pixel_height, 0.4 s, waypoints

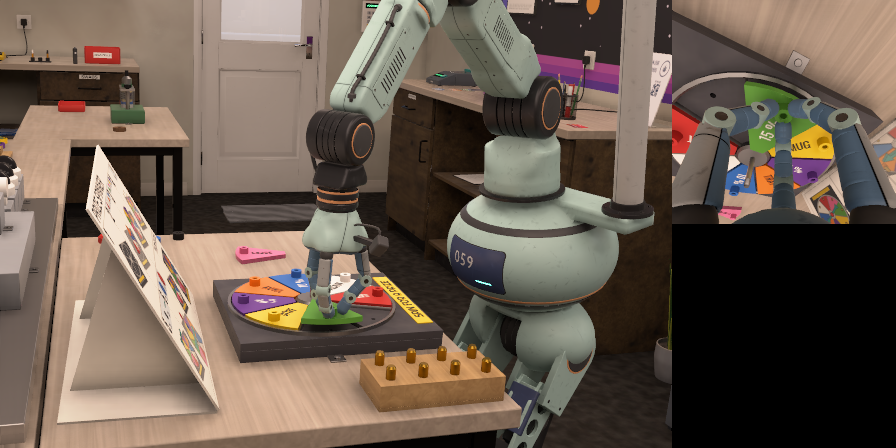R 15 431 1154, 0 100 0, -98 0 -21, 13, tips 0 -14 146, 11 7 146, -14 7 146. Base. Camera 500, 1 26 97, 100 -5 0

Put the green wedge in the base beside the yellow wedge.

R330314055500499500498t500500499i500500500m500500500 B500500500
